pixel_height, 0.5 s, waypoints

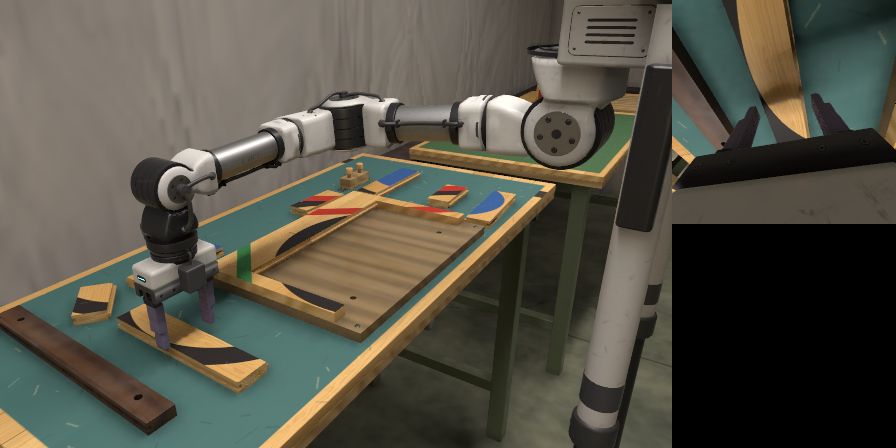R -237 451 693, 0 100 0, 61 0 80, 72. Base. Camera 488, -1 39 92, 100 3 0

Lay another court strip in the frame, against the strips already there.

R187339015
